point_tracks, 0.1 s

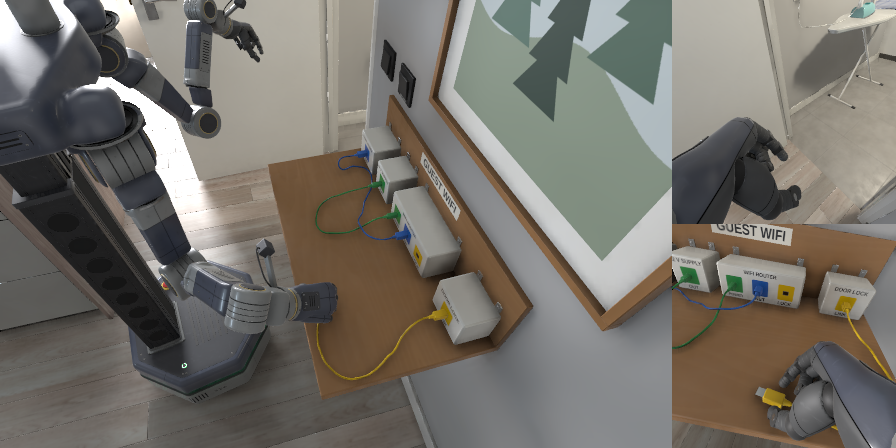R -41 154 837, -5 20 98, 99 -8 7, 14, tips 15 26 124, 15 68 126, 7 43 74, -10 40 66, -21 39 59. L -254 -558 1264, 46 60 65, -9 76 -64, 20, tips 14 -22 124, 15 -71 125, 7 -43 74, -10 -40 66, -22 -39 59. Base. Camera 766, 0 -64 -77
0: (316.3, 292.4, 0.720)
1: (308.3, 294.6, 0.836)
2: (324.0, 293.2, 0.839)
3: (0.015, 0.026, 0.124)
4: (0.015, 0.068, 0.126)
5: (0.007, 0.043, 0.074)
6: (-0.010, 0.040, 0.066)
7: (-0.021, 0.039, 0.059)
10: (234.5, 18.5, 1.186)
11: (256.3, 56.1, 1.251)
12: (259.0, 50.2, 1.277)
13: (0.014, -0.022, 0.124)
14: (0.015, -0.071, 0.125)
15: (0.007, -0.043, 0.074)
16: (-0.010, -0.040, 0.066)
17: (-0.022, -0.039, 0.059)
base: (0.000, 0.000, 0.000)

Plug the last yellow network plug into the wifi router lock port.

0: (316.2, 294.5, 0.726)
1: (309.2, 296.4, 0.842)
2: (323.3, 295.1, 0.844)
3: (0.015, 0.028, 0.124)
4: (0.015, 0.063, 0.125)
5: (0.007, 0.043, 0.073)
6: (-0.010, 0.041, 0.066)
10: (234.5, 18.5, 1.186)
11: (256.3, 56.1, 1.251)
12: (259.0, 50.1, 1.277)
